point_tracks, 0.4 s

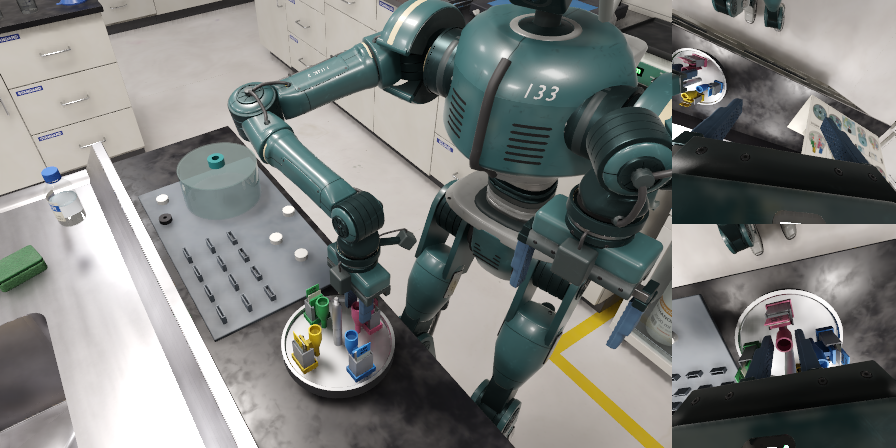R 38 144 892, 3 74 67, 56 54 -62, 31. L 261 91 590, 3 74 67, 68 48 -55, 110. Base. Camera 797, -3 -74 -67
0: (357.0, 258.2, 0.811)
1: (348.4, 297.4, 0.908)
2: (365.8, 316.3, 0.876)
10: (597.5, 225.6, 0.509)
11: (620.8, 337.5, 0.554)
12: (514.6, 272.8, 0.626)
base: (0.000, 0.000, 0.000)

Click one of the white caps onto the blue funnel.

0: (357.0, 254.2, 0.805)
1: (348.4, 294.0, 0.902)
2: (366.0, 313.0, 0.870)
